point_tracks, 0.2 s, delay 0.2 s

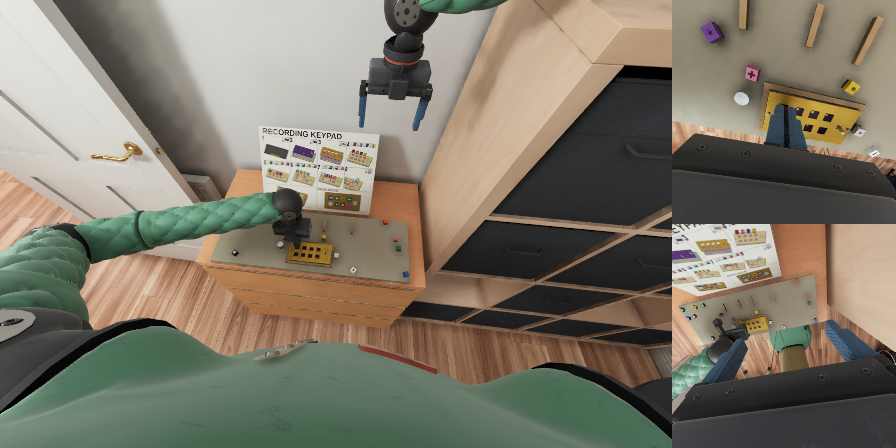R 119 -229 557, 0 55 84, 100 8 -5, 110. L -134 60 847, 0 54 84, 99 10 -6, 4. Camera 804, 0 -54 -84
0: (399.5, 63.2, 0.456)
1: (359.0, 119.5, 0.561)
2: (417.2, 122.9, 0.553)
10: (290.5, 221.4, 0.746)
11: (299.1, 241.0, 0.846)
12: (292.3, 240.3, 0.848)

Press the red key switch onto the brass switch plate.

0: (399.6, 63.3, 0.456)
1: (359.0, 119.5, 0.561)
2: (417.2, 123.0, 0.554)
10: (290.3, 221.6, 0.747)
11: (298.4, 241.2, 0.847)
12: (292.7, 240.5, 0.849)
